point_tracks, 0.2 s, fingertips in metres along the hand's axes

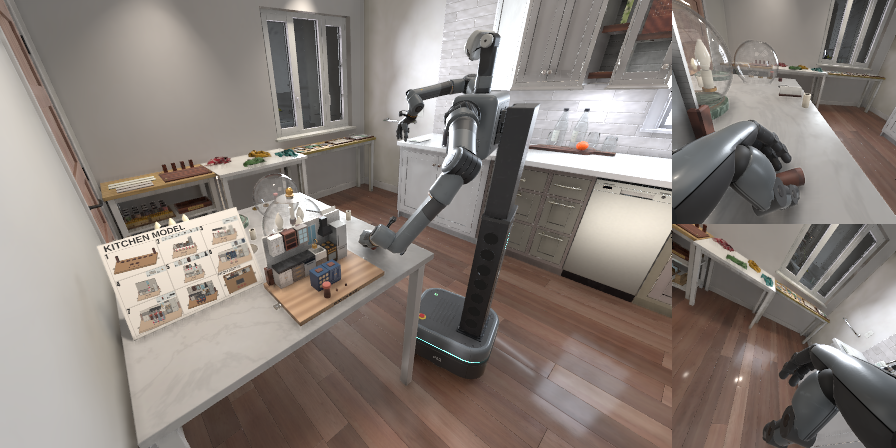R 406 -524 1705, 4 89 46, -23 -44 87, 61, tips 16 8 124, 27 85 125, 6 86 124, -13 40 66. L 172 82 1234, 42 41 81, 80 25 -55, 30, tips 17 -23 123, 26 -70 125, 6 -70 124, -13 -40 67. Base. Camera 1524, -5 -89 -45
0: (403.0, 116.1, 1.650)
1: (404.6, 138.2, 1.670)
2: (398.8, 135.9, 1.740)
3 thumb: (0.016, 0.008, 0.124)
4 index: (0.027, 0.085, 0.125)
5 middle: (0.006, 0.086, 0.124)
6 ring: (-0.013, 0.040, 0.066)
10: (365.0, 231.1, 1.137)
11: (379.2, 243.3, 1.220)
12: (369.2, 240.0, 1.247)
13 thumb: (0.017, -0.023, 0.123)
14 index: (0.026, -0.070, 0.125)
15 middle: (0.006, -0.070, 0.124)
16 ring: (-0.013, -0.040, 0.067)
base: (0.000, 0.000, 0.000)

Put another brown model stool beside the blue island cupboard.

0: (402.9, 116.1, 1.650)
1: (404.6, 138.2, 1.670)
2: (398.7, 135.9, 1.740)
3 thumb: (0.016, 0.007, 0.124)
5 middle: (0.006, 0.085, 0.125)
10: (364.9, 231.5, 1.138)
11: (378.4, 243.4, 1.223)
12: (369.8, 240.6, 1.246)
13 thumb: (0.017, -0.027, 0.123)
14 index: (0.025, -0.065, 0.125)
15 middle: (0.006, -0.066, 0.124)
